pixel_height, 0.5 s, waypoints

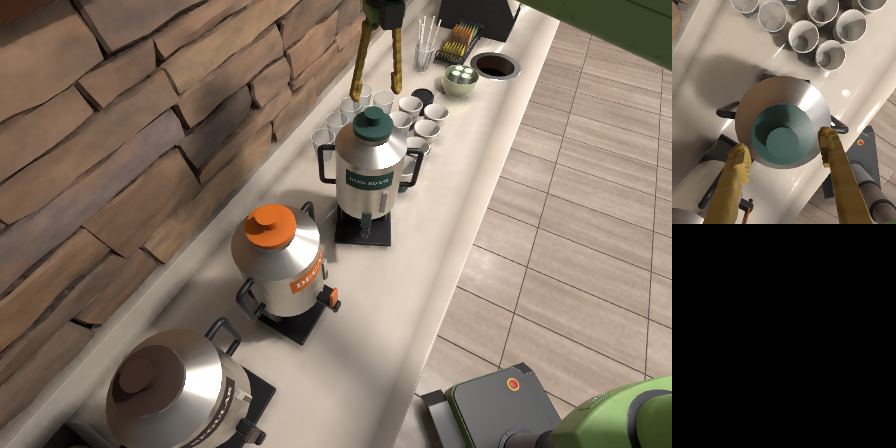R 72 405 583, 0 100 0, 96 0 27, 69. Camera 875, -1 83 55, 100 1 0

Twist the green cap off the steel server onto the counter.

R373113420500500500485
